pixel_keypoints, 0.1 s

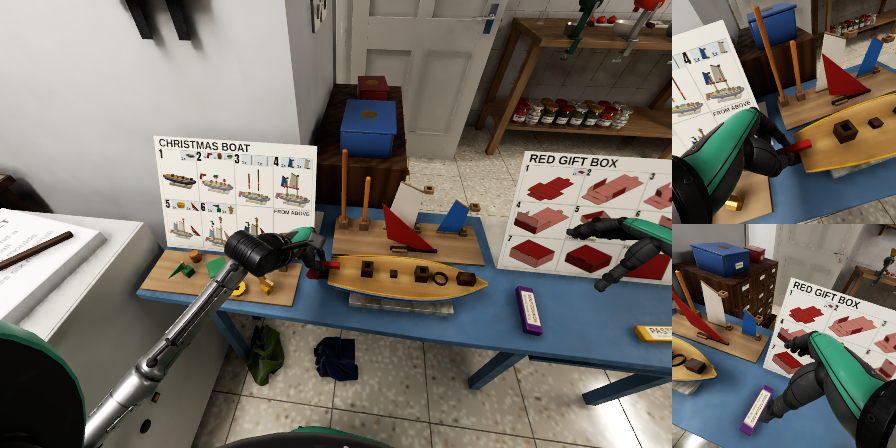R 476 62 533, -41 53 74, 11 -78 62, 96, tips 15 -12 123, 21 106 124, 4 106 125, -13 107 122, -28 104 102. L -34 86 635, 40 63 67, -7 75 -66, 1, tips 15 -35 124, 16 -57 125, 6 -45 63, -10 -42 56, -22 -42 51. Base. Head 12 45. Camera 631, -1 -68 -73

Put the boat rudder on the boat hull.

R830497500t500500500i500500500m500500500r500500500l500500500 L458510507484561510485553503t501487496i502512496m500500500r500500500l501500500 B500500500
